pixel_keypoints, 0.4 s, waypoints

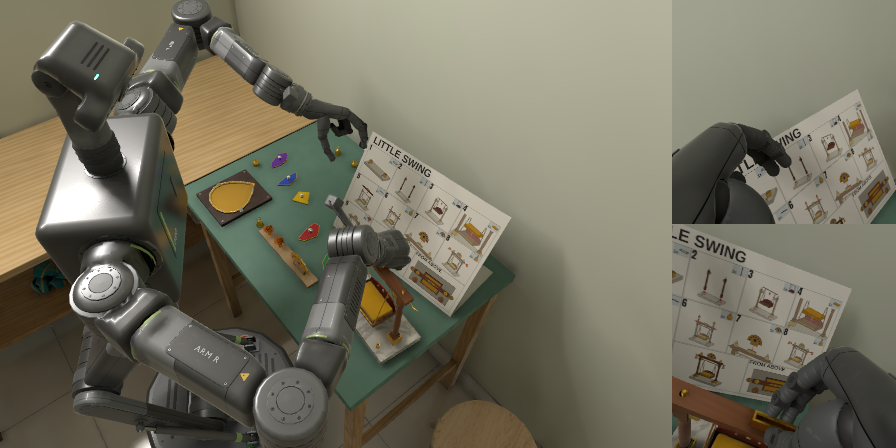R 93 73 1050, -11 44 89, 88 -37 29, 5, tips 15 35 124, 24 54 126, 6 56 125, -10 43 56, -22 42 51. L 26 -175 1152, 35 87 35, -91 40 -8, 63, tips 15 -7 125, 23 -86 126, 7 -85 125, -10 -40 66, -21 -39 60. Base. Camera 1110, 0 -63 -77

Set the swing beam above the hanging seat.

R554516503538554503546548502t502509498i498493498m500497499r500499500l500500500 L492314500493398500527376500t500500500i500500500m500500500r500500500l500500500 B500500500
